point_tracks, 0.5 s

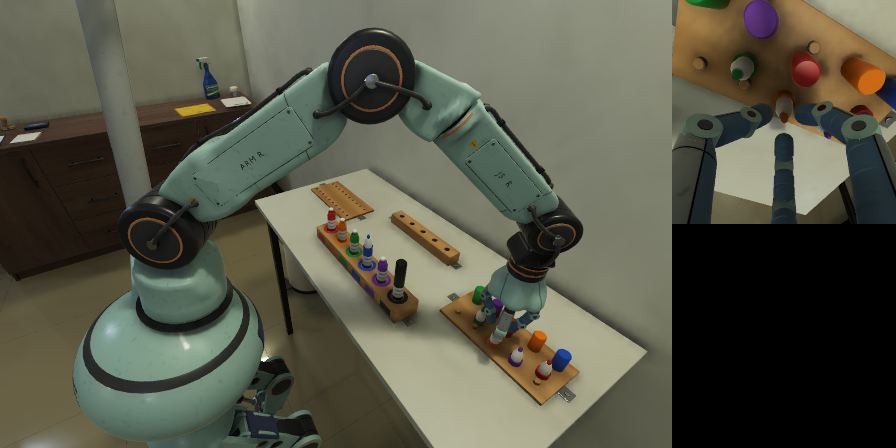R 328 202 640, 2 81 58, 44 52 -73, 23, tips 0 -20 147, 17 10 147, -17 10 147. Base. Camera 609, -2 -82 -58
0: (518.5, 282.1, 0.570)
1: (491.0, 316.7, 0.656)
2: (508.8, 333.0, 0.624)
3: (0.000, -0.020, 0.147)
4: (0.017, 0.010, 0.147)
5: (-0.017, 0.010, 0.147)
base: (0.000, 0.000, 0.000)

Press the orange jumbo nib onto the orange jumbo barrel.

0: (512.6, 294.8, 0.589)
1: (486.7, 326.7, 0.675)
2: (503.8, 343.2, 0.643)
3: (0.000, -0.020, 0.146)
5: (-0.018, 0.010, 0.146)
